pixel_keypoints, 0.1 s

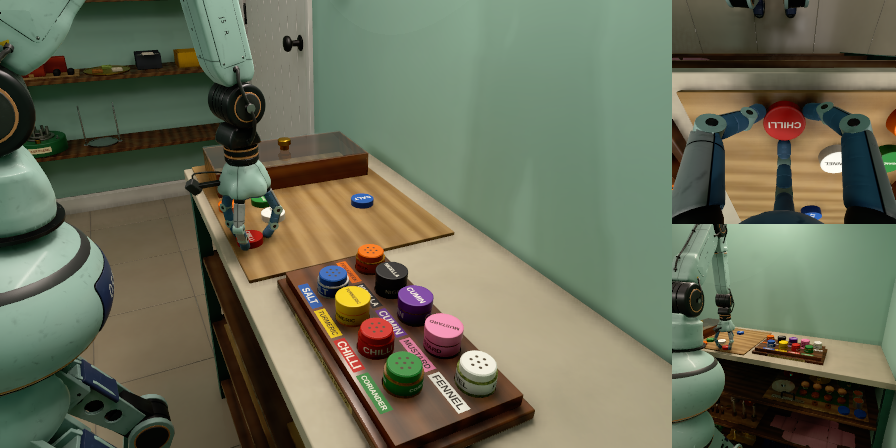R -164 19 951, 0 88 48, 11 -48 87, 49, tips 0 -32 147, 29 16 147, -29 17 147. Base. Camera 494, 0 -88 -47

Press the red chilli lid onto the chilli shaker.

R408429501409526510417506493t500504500i496498500m504498500 B500500500
